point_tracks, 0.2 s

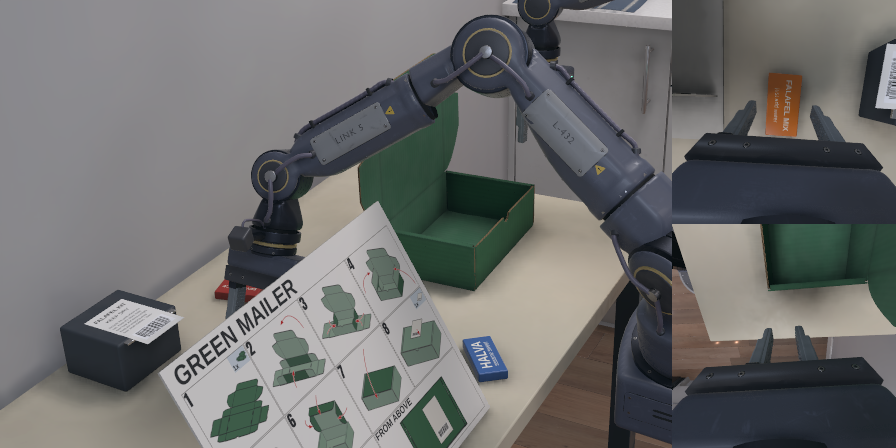R 336 -148 1855, 1 95 33, -87 -15 47, 31. L -101 155 1465, -14 98 12, -84 -18 51, 78. Base. Camera 832, -6 -90 -44
0: (537.3, 64.9, 1.816)
1: (548.3, 137.1, 1.843)
2: (519.2, 133.6, 1.867)
10: (271.1, 251.4, 1.450)
11: (229.7, 330.8, 1.490)
12: (289.3, 348.3, 1.440)
base: (0.000, 0.000, 0.000)

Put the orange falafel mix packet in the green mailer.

0: (537.1, 65.1, 1.816)
1: (548.1, 137.3, 1.843)
2: (519.0, 133.7, 1.867)
10: (271.8, 262.3, 1.456)
11: (230.4, 341.1, 1.495)
12: (289.7, 359.1, 1.445)
